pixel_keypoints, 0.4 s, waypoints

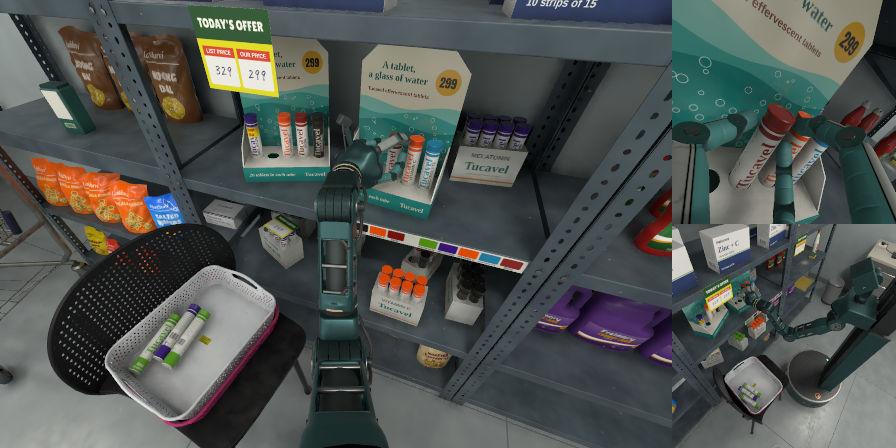R 136 -164 640, 77 -42 47, 64 52 -57, 37, tips 0 -40 152, 19 11 153, -15 9 153. Base. Head 9 43. Camera 851, 0 -74 -68

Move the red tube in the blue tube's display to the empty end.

R521414500554381495569393505t500508502i496498500m505497500
